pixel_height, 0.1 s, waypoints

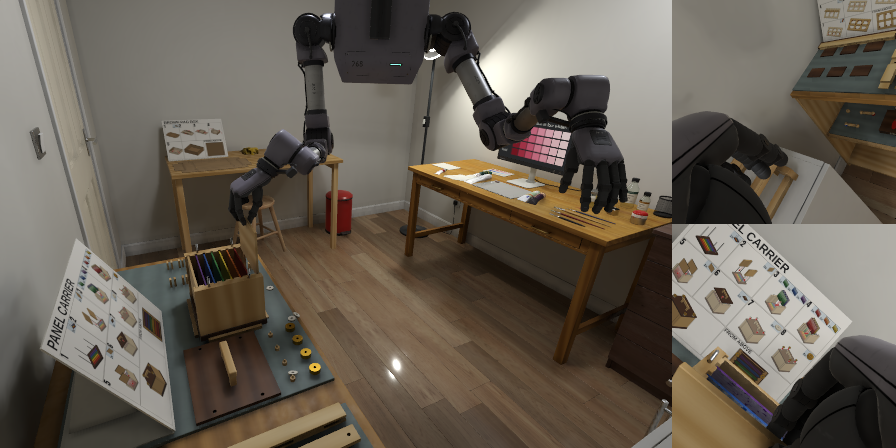R -234 385 924, -9 100 0, -85 -8 -52, 0, tips 15 39 124, 21 54 126, 5 54 125, -12 43 56, -28 40 51. L 504 234 725, 0 100 0, 10 0 99, 96, tips 15 12 123, 26 -105 124, 5 -106 125, -16 -106 122, -40 -102 103. Base. Camera 669, 1 39 92, 100 -2 0

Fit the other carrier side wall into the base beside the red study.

R246229254502500500499t503521492i499486494m500491496r500499500l500499500 L575196434 B500500500
